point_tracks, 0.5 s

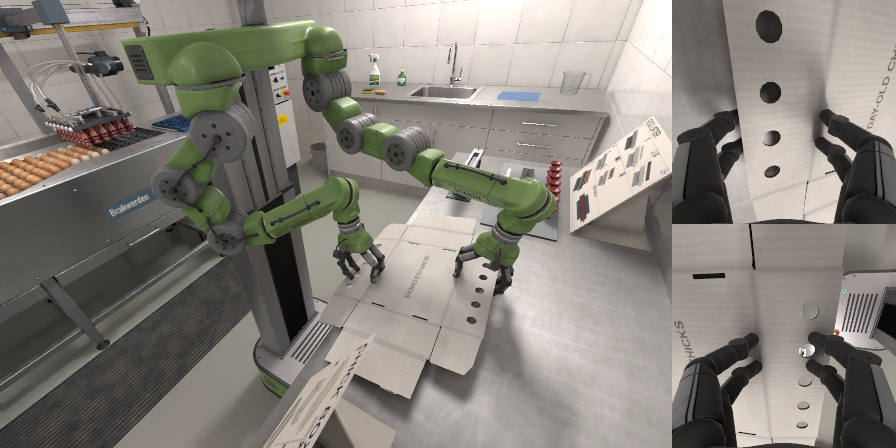R 81 139 850, 28 85 45, -82 -3 58, 54, tips 19 -35 146, 18 35 146, -18 34 147, -18 -35 147. L 367 140 781, -11 75 66, -85 -41 32, 78, tips 18 47 147, 18 -47 147, -18 -47 147, -18 47 146. Base. Camera 623, -8 -82 -57
0: (352.7, 237.0, 0.797)
1: (375.2, 273.7, 0.829)
2: (352.4, 270.3, 0.872)
3: (0.019, -0.035, 0.146)
4: (0.018, 0.035, 0.146)
5: (-0.018, 0.034, 0.147)
6: (-0.018, -0.035, 0.147)
10: (497.2, 244.6, 0.702)
11: (457.2, 268.0, 0.797)
12: (494.9, 285.7, 0.765)
13: (0.018, 0.047, 0.147)
14: (0.018, -0.047, 0.147)
15: (-0.018, -0.047, 0.147)
16: (-0.018, 0.047, 0.146)
base: (0.000, 0.000, 0.000)

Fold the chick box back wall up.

0: (382.1, 246.4, 0.726)
1: (396.5, 286.1, 0.775)
2: (370.2, 277.6, 0.811)
3: (0.019, -0.035, 0.147)
4: (0.018, 0.036, 0.147)
5: (-0.018, 0.036, 0.147)
10: (496.2, 244.5, 0.704)
11: (456.3, 267.8, 0.799)
12: (493.9, 285.5, 0.767)
